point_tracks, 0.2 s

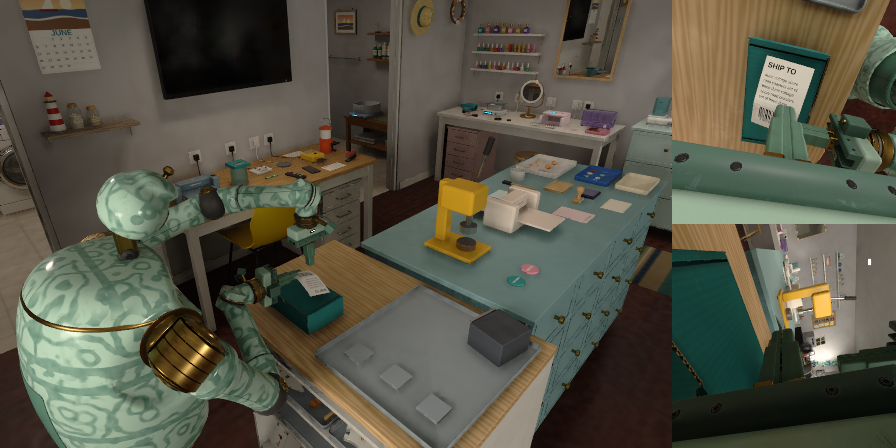R -131 157 1296, 74 -25 62, 2 -92 -40, 0. L -76 107 1238, 4 89 45, -76 32 -57, 0. Base. Camera 844, -3 -90 -44
0: (258.7, 287.8, 1.222)
1: (292.3, 277.1, 1.300)
2: (292.2, 271.4, 1.292)
10: (306.1, 223.0, 1.184)
11: (306.2, 260.9, 1.232)
12: (311.6, 258.4, 1.244)
base: (0.000, 0.000, 0.000)

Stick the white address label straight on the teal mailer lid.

0: (253.3, 285.5, 1.236)
1: (286.7, 275.1, 1.315)
2: (286.5, 269.5, 1.308)
10: (306.1, 223.0, 1.184)
11: (306.3, 260.9, 1.232)
12: (311.7, 258.4, 1.244)
